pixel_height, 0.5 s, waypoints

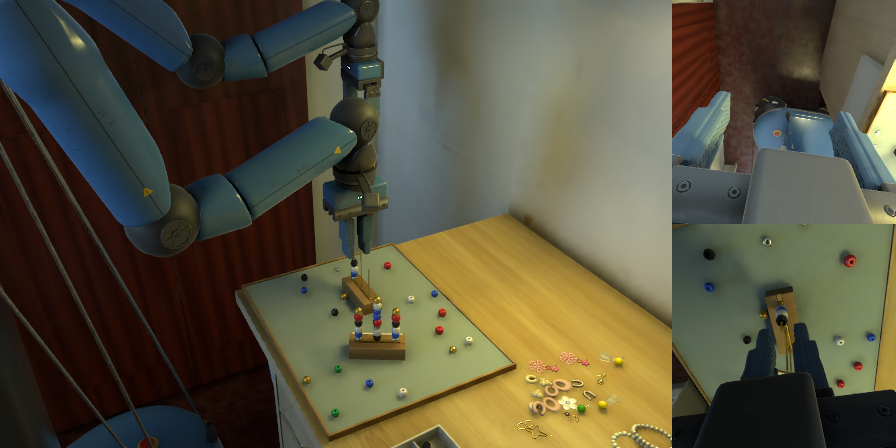R 17 591 913, 0 100 0, 91 0 42, 20. L 37 498 1265, 0 100 0, 37 0 -93, 94. Base. Camera 695, -1 51 86, 100 3 0

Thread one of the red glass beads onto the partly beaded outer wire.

R378247069 L360116197 B500500500
